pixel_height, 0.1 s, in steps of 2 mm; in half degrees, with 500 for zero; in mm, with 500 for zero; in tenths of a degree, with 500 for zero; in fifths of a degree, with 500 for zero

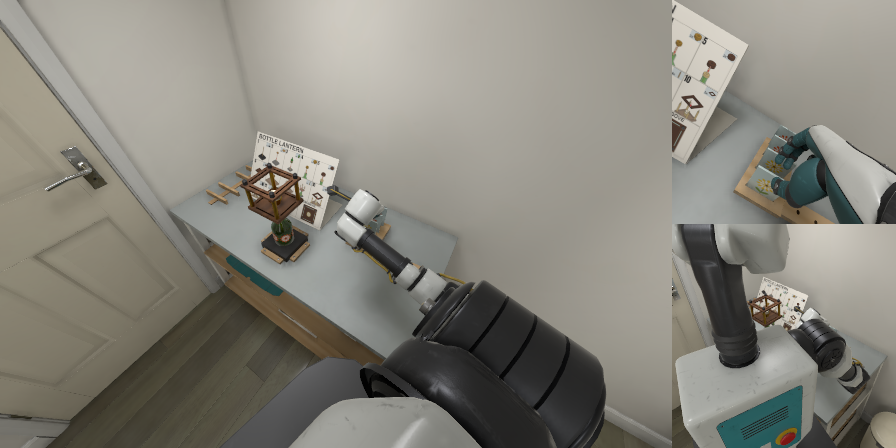R 92 588 576, -12 98 18, 50 -10 86, 18, tips 15 31 124, 24 63 125, 6 64 125, -10 40 66, -22 39 59. Base. Head -41 46. Camera 1476, 1 73 68, 100 -1 0

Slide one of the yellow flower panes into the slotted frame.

R364220435501503501501t500500500m500500500r500500500l500500500
